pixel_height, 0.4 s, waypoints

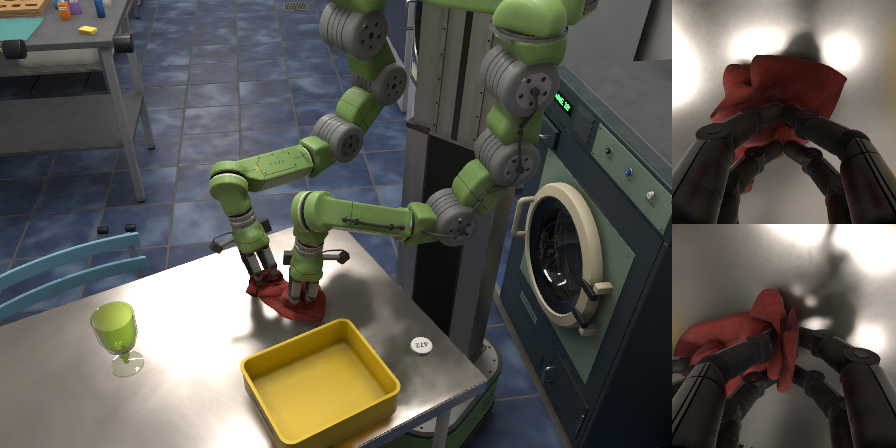R -170 983 1072, 24 96 -14, -47 24 85, 3, tips 18 -7 148, 18 12 147, -18 8 148, -18 -9 148. L -81 974 999, -15 99 8, 11 10 -99, 0, tips 18 4 147, 18 -7 148, -18 -8 148, -18 8 148. Base. Camera 1016, 0 61 79, 100 0 0

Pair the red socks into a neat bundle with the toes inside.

R263275033500500500497t501533477i500455469m500457468r500544467 L300294042500500500520t500514500i500489499m500488498r500512498 B500500500
